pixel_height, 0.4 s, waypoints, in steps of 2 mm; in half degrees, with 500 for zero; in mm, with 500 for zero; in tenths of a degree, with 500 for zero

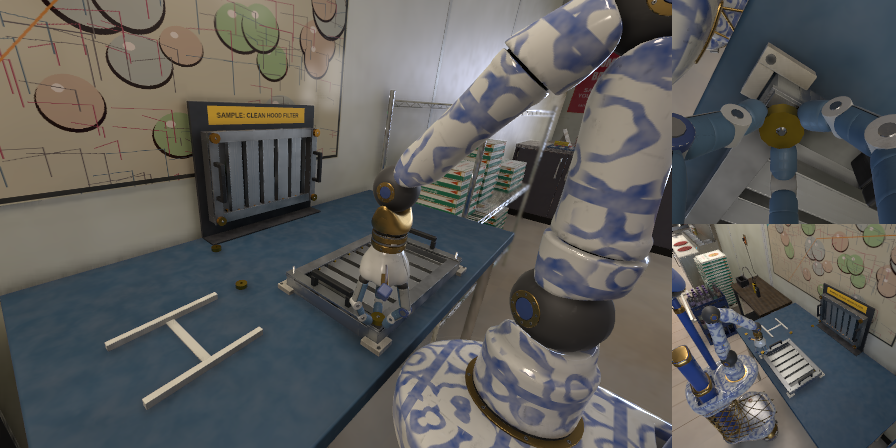R 105 381 466, 0 100 -1, -77 0 63, 22, tips 0 -20 146, 16 9 146, -16 9 145. Base. Camera 1301, 3 39 92, 100 -7 0

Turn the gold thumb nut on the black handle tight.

R377315460500606500485t500508496i493493496m507495496 B500500500
